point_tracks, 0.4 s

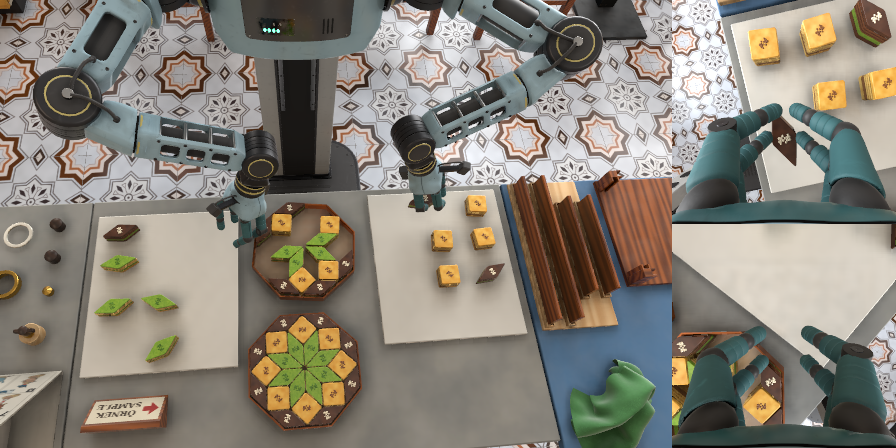R -210 12 1047, -33 61 72, -68 -68 27, 36, tips 19 -26 131, 19 26 131, -19 26 131, -19 -26 131. L 214 -58 1093, 34 44 83, -14 90 -41, 6, tips 19 13 128, 19 -9 127, -19 -20 131, -19 21 131. Base. Camera 1808, 6 -41 -91
0: (246.8, 191.2, 0.961)
1: (243.8, 237.9, 1.040)
2: (227.1, 219.8, 1.055)
3: (0.019, -0.026, 0.131)
4: (0.019, 0.026, 0.131)
5: (-0.019, 0.026, 0.131)
6: (-0.019, -0.026, 0.131)
10: (422.2, 167.4, 0.993)
11: (432.2, 201.6, 1.087)
12: (433.0, 191.2, 1.098)
13: (0.019, 0.013, 0.128)
14: (0.019, -0.009, 0.127)
15: (-0.019, -0.020, 0.131)
16: (-0.019, 0.021, 0.131)
base: (0.000, 0.000, 0.000)

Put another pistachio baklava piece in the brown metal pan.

0: (186.5, 203.7, 0.940)
1: (186.7, 249.9, 1.019)
2: (171.5, 230.6, 1.034)
10: (374.4, 163.8, 0.985)
11: (385.8, 203.1, 1.075)
12: (390.1, 193.7, 1.085)
13: (0.019, 0.012, 0.128)
15: (-0.019, -0.008, 0.126)
16: (-0.019, 0.009, 0.127)
